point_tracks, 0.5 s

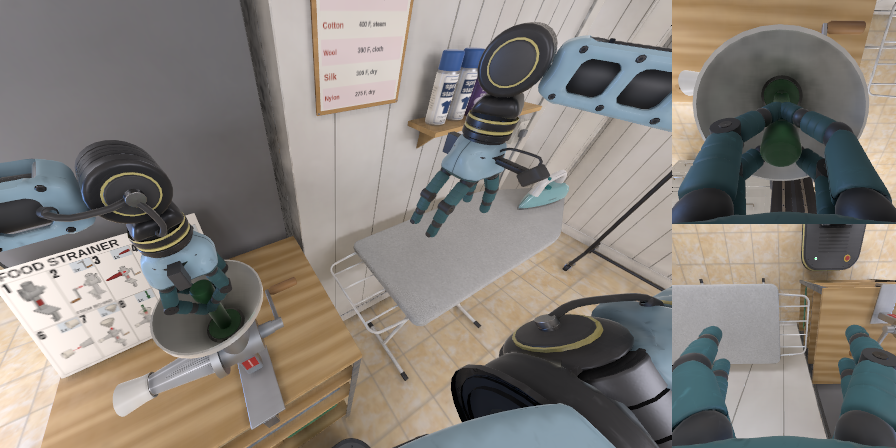R 205 -22 413, 0 74 67, -88 32 -35, 112, tips 19 -66 131, 19 66 131, -19 66 131, -19 -66 131. L -209 120 384, 1 74 68, 88 -33 34, 0, tips 19 2 129, 19 -6 131, -19 -9 128, -19 1 128. Base. Camera 691, 0 -74 -67
0: (479.0, 144.9, 0.333)
1: (475.8, 200.0, 0.436)
2: (423.2, 222.3, 0.389)
3: (0.019, -0.066, 0.131)
4: (0.019, 0.066, 0.131)
5: (-0.019, 0.066, 0.131)
6: (-0.019, -0.066, 0.131)
10: (172.9, 247.0, 0.303)
11: (214.4, 293.2, 0.387)
12: (201.5, 298.5, 0.380)
13: (0.019, 0.002, 0.129)
14: (0.019, -0.006, 0.131)
15: (-0.019, -0.009, 0.128)
16: (-0.019, 0.001, 0.128)
base: (0.000, 0.000, 0.000)

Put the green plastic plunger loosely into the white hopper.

0: (478.8, 144.9, 0.333)
1: (475.7, 199.9, 0.436)
2: (423.0, 222.3, 0.390)
10: (172.9, 246.7, 0.303)
11: (233.3, 285.3, 0.398)
12: (180.6, 306.5, 0.370)
13: (0.019, 0.038, 0.131)
14: (0.019, -0.040, 0.132)
15: (-0.019, -0.038, 0.131)
16: (-0.019, 0.039, 0.131)
